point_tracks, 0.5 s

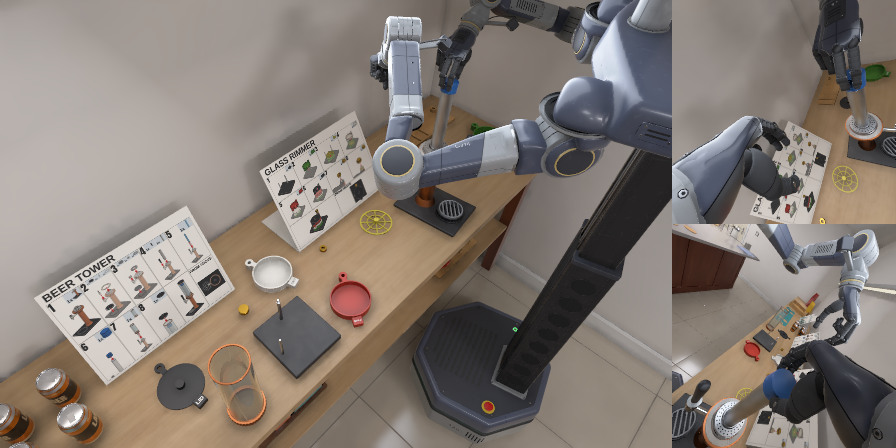R 319 -393 1277, -14 77 62, -59 44 -68, 36, tips 15 20 124, 24 71 125, 6 71 125, -11 43 56, -22 42 51. L 140 -339 1168, -1 66 76, 8 75 -65, 46, tips 15 -16 124, 24 -77 126, 7 -78 126, -10 -40 66, -22 -39 60. Base. Camera 1196, 0 -65 -76
0: (462.8, 38.3, 1.203)
1: (453.7, 80.0, 1.296)
2: (445.2, 84.7, 1.258)
3: (0.015, 0.020, 0.124)
4: (0.024, 0.071, 0.125)
5: (0.006, 0.071, 0.125)
6: (-0.011, 0.043, 0.056)
7: (-0.022, 0.042, 0.051)
10: (394.9, 45.5, 1.077)
11: (392.1, 97.6, 1.146)
12: (387.9, 83.0, 1.190)
13: (0.015, -0.016, 0.124)
14: (0.024, -0.077, 0.126)
15: (0.007, -0.078, 0.126)
16: (-0.010, -0.040, 0.066)
17: (-0.022, -0.039, 0.060)
base: (0.000, 0.000, 0.000)

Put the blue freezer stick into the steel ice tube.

0: (457.2, 43.8, 1.188)
1: (451.9, 81.4, 1.289)
2: (444.8, 88.0, 1.268)
3: (0.019, 0.061, 0.108)
4: (0.021, 0.049, 0.118)
5: (0.006, 0.051, 0.117)
6: (-0.011, 0.044, 0.055)
7: (-0.021, 0.041, 0.052)
10: (394.5, 45.8, 1.077)
11: (391.8, 97.9, 1.146)
12: (387.6, 83.1, 1.189)
14: (0.024, -0.077, 0.125)
16: (-0.010, -0.041, 0.066)
17: (-0.021, -0.039, 0.059)
